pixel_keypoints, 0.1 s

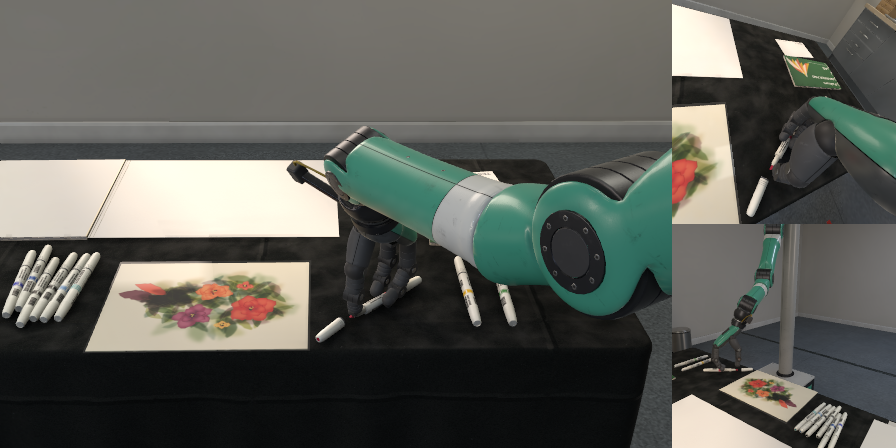R 47 101 1043, -19 88 44, 62 -24 75, 42, tips 21 28 153, 31 92 155, 5 88 155. Camera 1388, 0 -86 -51

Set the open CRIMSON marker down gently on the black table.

R557508489525634483549610490t500500500i493488497m506519504
